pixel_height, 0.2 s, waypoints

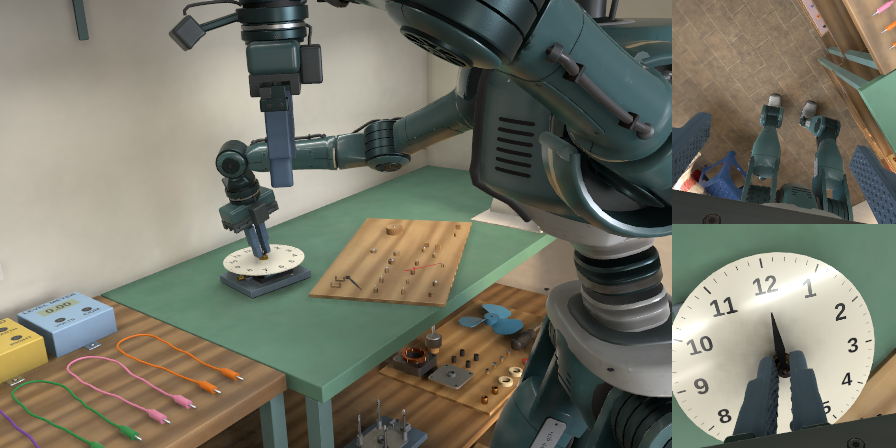R -184 501 1348, 16 97 16, 73 -23 65, 11. L -63 161 694, 0 100 0, -3 0 100, 110. Base. Camera 571, -2 32 95, 100 5 0

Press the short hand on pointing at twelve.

R261248070498500502489 L283159410 B500500500
